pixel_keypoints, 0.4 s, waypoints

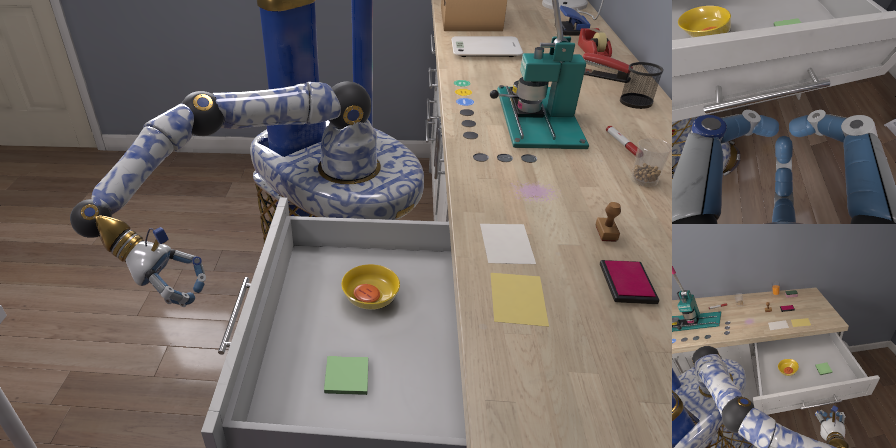R -272 142 1110, 79 61 3, -57 76 -32, 13, tips 0 -15 132, 13 7 132, -12 7 132. Camera 837, -4 -80 -59

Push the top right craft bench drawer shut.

R332587526388624525376649524t500500500i500500500m500500500
